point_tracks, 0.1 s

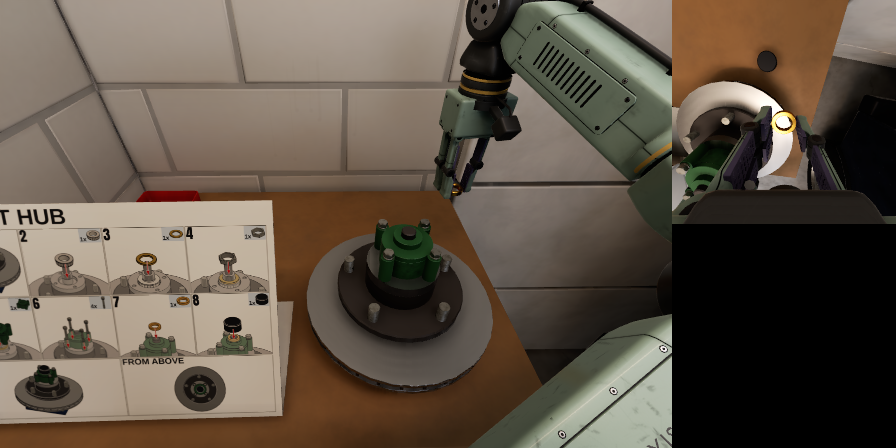R 203 -72 532, 0 76 65, 98 -12 14, 30. Base. Camera 489, 0 -76 -65
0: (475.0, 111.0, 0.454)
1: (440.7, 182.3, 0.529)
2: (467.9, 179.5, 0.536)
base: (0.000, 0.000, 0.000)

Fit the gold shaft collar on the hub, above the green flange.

0: (470.1, 95.7, 0.406)
1: (438.2, 177.5, 0.479)
2: (458.3, 173.2, 0.488)
